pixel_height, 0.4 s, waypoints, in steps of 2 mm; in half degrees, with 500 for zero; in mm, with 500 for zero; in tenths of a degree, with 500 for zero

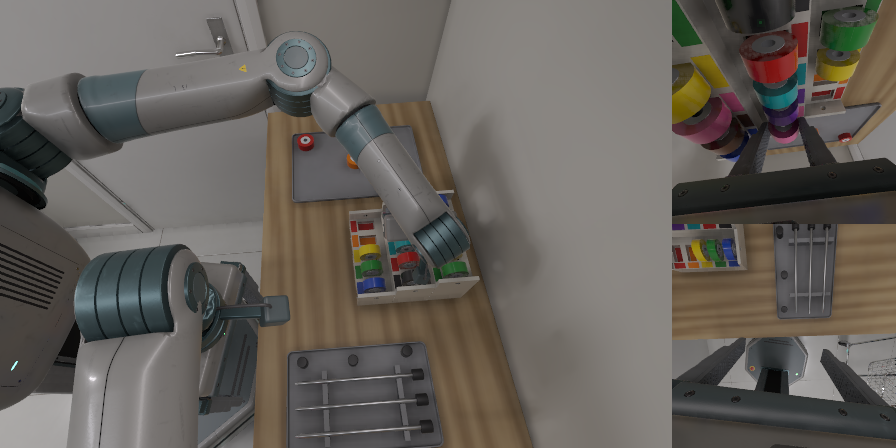R -151 495 70, 0 100 0, -11 0 -99, 128. L 130 654 384, -5 77 64, -100 0 -8, 49. Base. Camera 1556, -3 88 48, 100 3 0

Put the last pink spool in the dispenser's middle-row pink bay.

R243345531500500500500 L400214445500500500496 B500500500
